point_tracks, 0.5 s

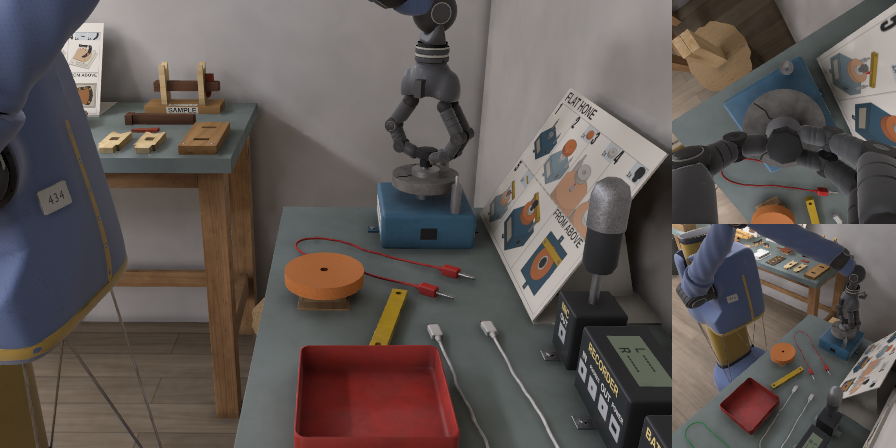R 168 -123 1287, -1 92 39, 83 22 -51, 31, tips 0 -29 159, 15 25 160, -15 24 160. Base. Camera 538, 0 -92 -39
0: (428.8, 93.2, 1.240)
1: (413.0, 154.9, 1.300)
2: (437.5, 159.6, 1.274)
3: (0.000, -0.029, 0.159)
4: (0.015, 0.025, 0.160)
5: (-0.015, 0.024, 0.160)
base: (0.000, 0.000, 0.000)

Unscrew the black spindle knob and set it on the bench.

0: (429.8, 94.3, 1.241)
1: (415.0, 153.7, 1.313)
2: (437.4, 162.9, 1.262)
3: (0.000, -0.038, 0.160)
4: (0.015, 0.035, 0.161)
5: (-0.015, 0.035, 0.160)
